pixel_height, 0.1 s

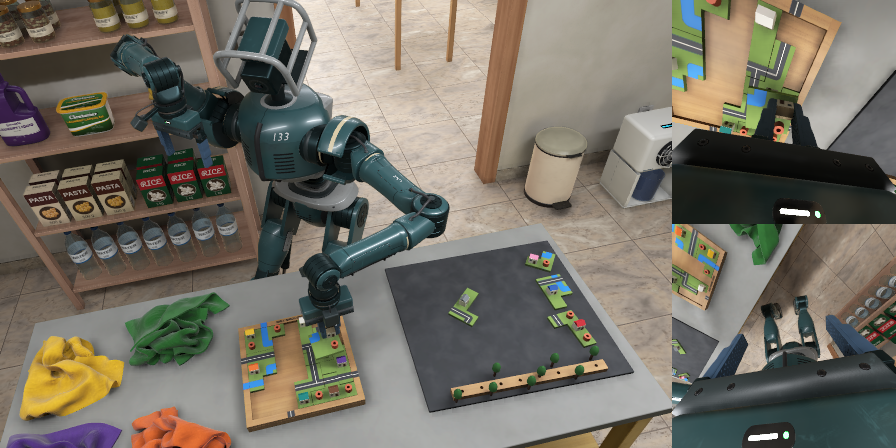R -406 685 987, 0 100 0, -87 0 49, 110. L -89 987 682, 0 100 1, 95 0 31, 21. Base. Camera 1090, -5 69 72, 100 8 0

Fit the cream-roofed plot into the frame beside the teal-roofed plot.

R187154405 L309336103499508499479
